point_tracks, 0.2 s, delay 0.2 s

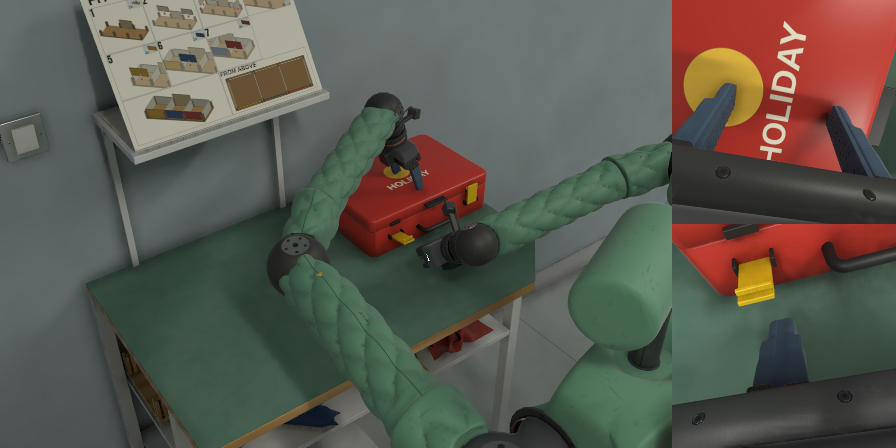R 195 61 1859, -43 9 90, 83 -35 43, 0. L 171 -114 1970, 31 65 70, 56 47 -68, 80. Camera 1978, -3 -81 -58
0: (451.3, 246.8, 1.751)
1: (418.0, 251.6, 1.854)
2: (425.0, 248.4, 1.863)
10: (393.1, 139.6, 1.887)
11: (419.5, 184.5, 1.936)
12: (393.7, 166.8, 2.004)

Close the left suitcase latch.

0: (445.3, 249.3, 1.747)
1: (411.8, 254.2, 1.850)
2: (419.8, 250.5, 1.860)
10: (394.4, 146.4, 1.900)
11: (420.7, 191.0, 1.949)
12: (395.0, 173.2, 2.018)
